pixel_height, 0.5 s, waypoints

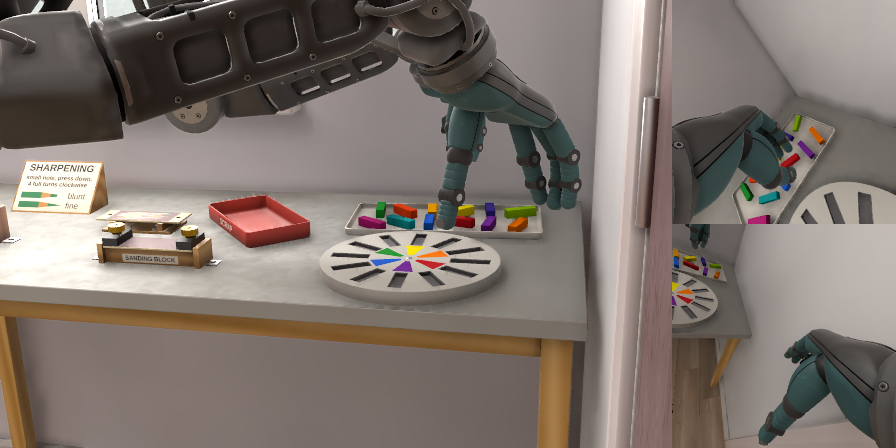R 137 212 726, 0 100 -1, 85 0 53, 96, tips 15 -12 123, 21 106 124, 4 106 125, -13 107 122. L 181 284 1256, -1 100 1, -60 0 -80, 22, tips 15 -29 124, 24 -65 126, 6 -66 125, -10 -40 66. Base. Camera 428, -1 30 96, 100 4 0

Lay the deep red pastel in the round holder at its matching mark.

R497203217 L455203040500492499501t500500500i500500500m500500500 B500500500
